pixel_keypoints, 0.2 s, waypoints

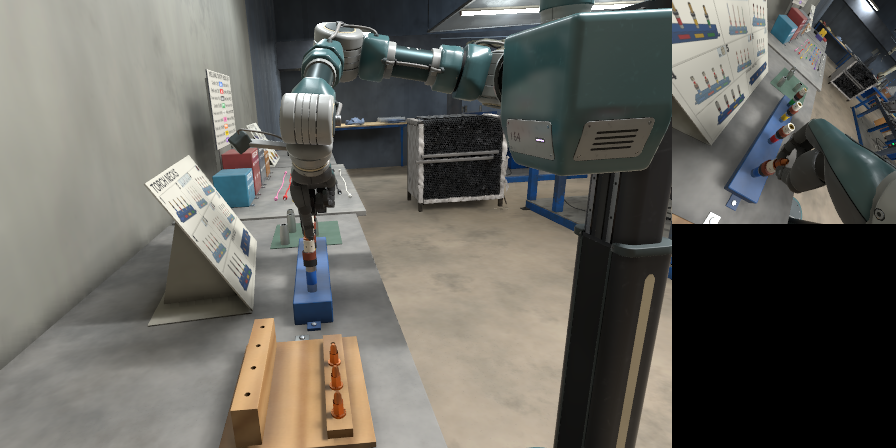R -51 12 727, 6 96 28, -8 -28 96, 0, tips 11 37 123, 18 57 125, 7 45 63, -10 41 56, -22 41 51. Base. Camera 1180, -5 -96 -29

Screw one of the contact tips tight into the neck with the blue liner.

R465409499468512500473507498t511527488i503476488m500500500r499501499l500500500 B500500500
